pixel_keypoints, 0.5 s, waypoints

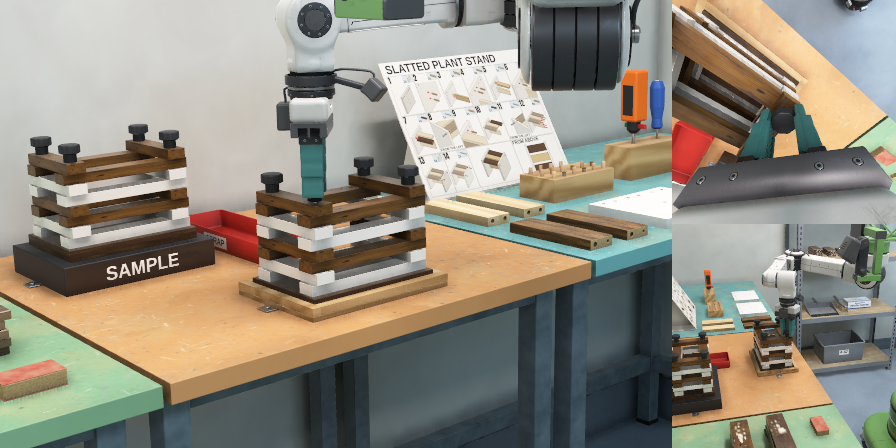R -29 -51 1518, 3 97 23, -8 23 -97, 29. Base. Camera 1280, -3 -97 -23

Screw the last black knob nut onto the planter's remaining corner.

R475309500484440487471442513 B500500500
